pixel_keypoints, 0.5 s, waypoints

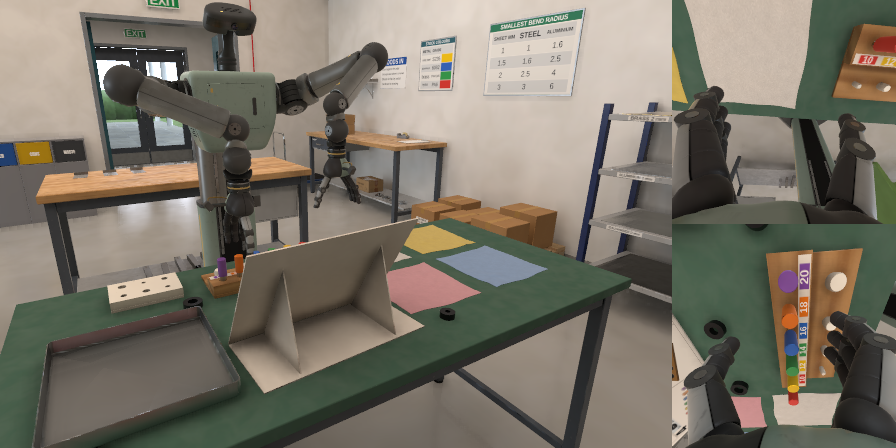R -263 53 1161, -1 96 29, -51 -26 82, 104, tips 0 -63 145, 23 59 147, 0 59 146, -23 57 146. L 2 -79 1399, 0 95 30, -86 15 -48, 126, tips 0 76 145, 23 -74 147, 0 -74 147, -23 -74 147. Base. Camera 537, 0 -95 -30

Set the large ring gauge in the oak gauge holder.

R371476447382550453371531444t500510499i500489500m500489500r500490500 L500411500481468500518460500 B500500500
